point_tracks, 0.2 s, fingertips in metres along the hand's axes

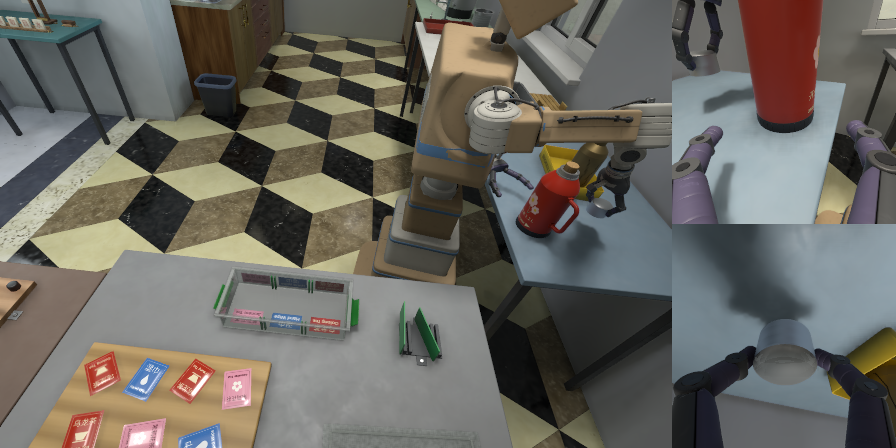R 841 -56 1075, 25 62 74, -27 -69 67, 50, tips 0 -32 145, 0 34 146. L 621 -119 1180, 34 79 -51, -93 21 -29, 124, tips 0 71 146, 0 -70 147. Base. Camera 1552, 6 -71 -71
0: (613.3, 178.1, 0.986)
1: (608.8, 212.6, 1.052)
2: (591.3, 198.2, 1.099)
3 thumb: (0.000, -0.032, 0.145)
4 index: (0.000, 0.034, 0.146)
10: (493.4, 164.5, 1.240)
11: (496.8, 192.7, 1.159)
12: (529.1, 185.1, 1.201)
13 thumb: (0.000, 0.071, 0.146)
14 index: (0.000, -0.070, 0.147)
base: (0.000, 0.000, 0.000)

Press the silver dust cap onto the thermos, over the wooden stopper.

0: (618.7, 160.0, 0.941)
1: (610.7, 195.6, 1.012)
2: (596.3, 184.2, 1.049)
3 thumb: (0.000, 0.004, 0.131)
4 index: (0.000, -0.018, 0.120)
10: (493.4, 164.4, 1.240)
11: (496.8, 192.7, 1.159)
12: (529.1, 185.1, 1.201)
